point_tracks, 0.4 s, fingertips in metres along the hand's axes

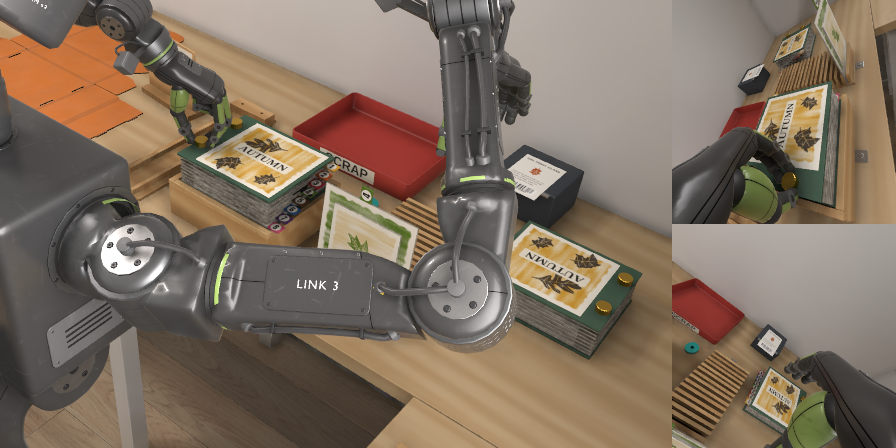R 163 -119 1027, -8 78 62, 60 -46 65, 96, tips 15 -12 123, 21 106 124, 4 106 125, -13 107 122, -28 104 102. L -214 -137 1316, -7 78 62, -100 -4 -5, 13, tips 14 -33 124, 23 -63 125, 6 -59 125, -10 -40 59, -21 -41 53. Base. Camera 1632, 7 -78 -62
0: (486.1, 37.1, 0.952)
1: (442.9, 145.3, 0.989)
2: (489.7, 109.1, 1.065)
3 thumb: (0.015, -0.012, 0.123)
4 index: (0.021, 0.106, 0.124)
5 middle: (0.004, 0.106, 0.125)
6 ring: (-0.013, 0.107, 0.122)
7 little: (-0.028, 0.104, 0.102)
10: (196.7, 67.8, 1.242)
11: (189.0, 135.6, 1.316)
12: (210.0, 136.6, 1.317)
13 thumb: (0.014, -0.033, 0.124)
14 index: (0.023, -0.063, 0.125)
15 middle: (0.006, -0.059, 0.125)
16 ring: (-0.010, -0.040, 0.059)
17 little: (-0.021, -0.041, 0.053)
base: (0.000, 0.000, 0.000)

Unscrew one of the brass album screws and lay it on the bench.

0: (486.1, 37.0, 0.952)
1: (442.9, 145.2, 0.989)
2: (489.7, 108.9, 1.065)
10: (197.4, 69.1, 1.242)
11: (194.1, 139.4, 1.310)
12: (204.9, 135.4, 1.321)
13 thumb: (0.017, -0.044, 0.121)
14 index: (0.023, -0.057, 0.123)
15 middle: (0.006, -0.055, 0.123)
16 ring: (-0.010, -0.041, 0.057)
17 little: (-0.022, -0.042, 0.051)
